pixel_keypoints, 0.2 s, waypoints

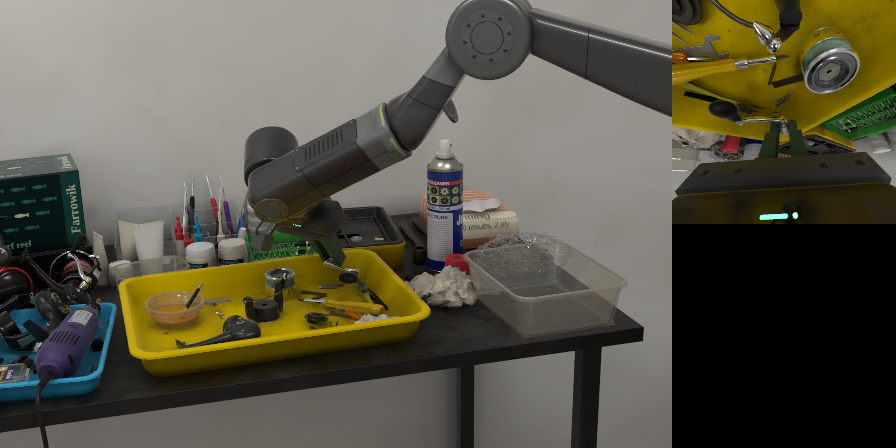R -6 49 1489, 38 62 69, -80 -15 58, 13. Camera 1267, -4 -95 -30

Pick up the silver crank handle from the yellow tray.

R464452495500528498490525493
